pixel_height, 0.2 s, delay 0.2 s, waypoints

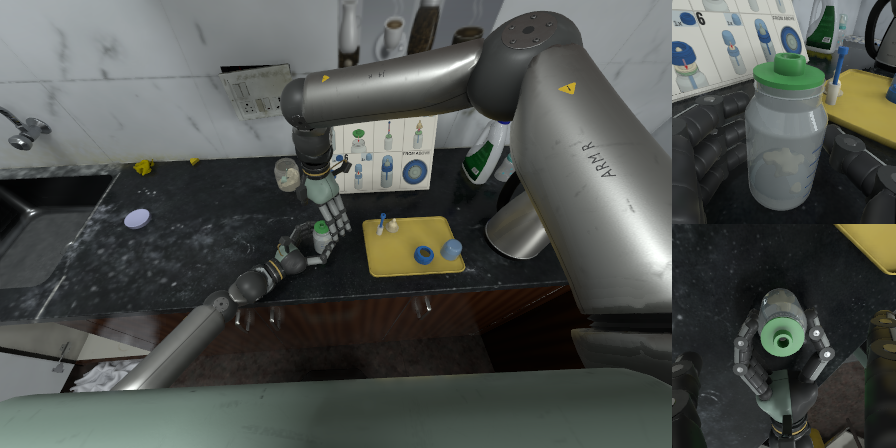R -36 520 407, 4 100 -4, 69 -6 -72, 126, tips 0 -75 145, 23 74 149, 0 73 147, -23 74 147. L -41 616 399, 73 9 68, 68 0 -73, 54, tips 0 37 145, 23 -34 147, 0 -35 147, -23 -35 147. Base. Head -2 54. Camera 674, 0 81 59, 100 0 0

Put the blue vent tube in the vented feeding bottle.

R329211154500500500494t500506500i500494498m500494500r500494500 L321237058500499500485t500494499i500503499m500503500r500503500 B500500500
